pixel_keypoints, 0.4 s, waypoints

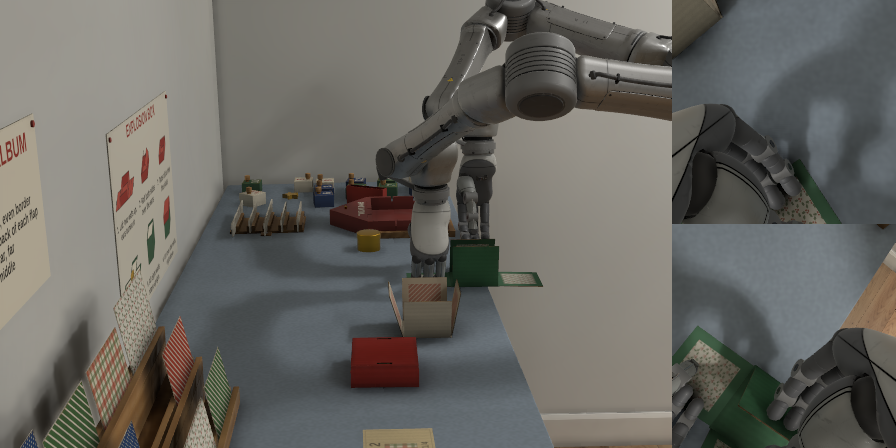R 251 16 1855, -1 87 -50, 4 50 87, 21, tips 16 32 134, 25 69 136, 7 70 136, -11 70 132. L 157 83 1845, 4 58 81, 0 -81 58, 19, tips 16 -32 135, 25 -69 136, 7 -67 135, -11 -70 131. Base. Camera 591, -3 -97 -26

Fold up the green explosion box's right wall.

R632454488636528486635546489t500500500i500500500m500500500r500500500 L585515501583555503584587500t500500500i500497500m500483504r500499500 B500500500
